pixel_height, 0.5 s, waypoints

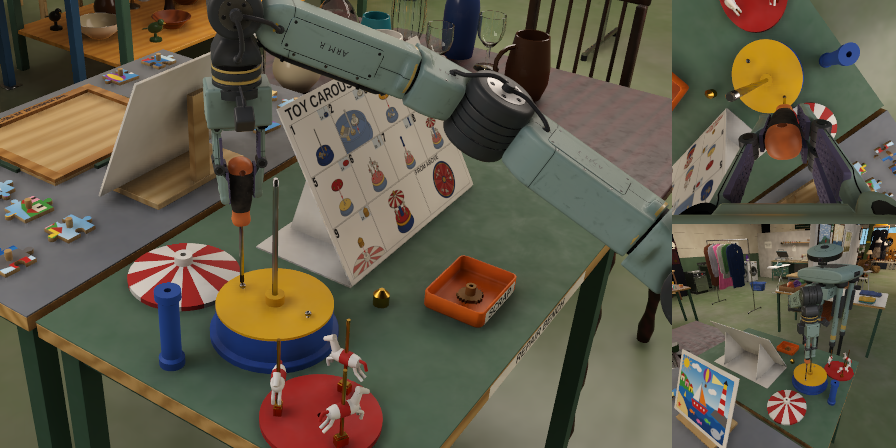R -105 606 1082, 2 100 -3, -98 1 -21, 31. Base. Camera 835, 2 52 85, 100 -4 0

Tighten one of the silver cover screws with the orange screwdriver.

R240188222500466499491 B500500500
